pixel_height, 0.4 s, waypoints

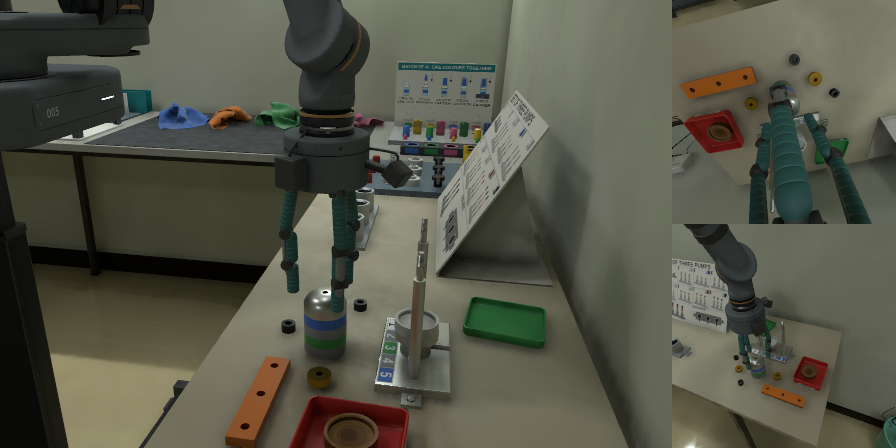R -10 332 650, 0 100 0, -34 0 94, 70. Base. Camera 429, 0 36 93, 100 -1 0

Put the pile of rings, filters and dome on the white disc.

R324337019 B500500500
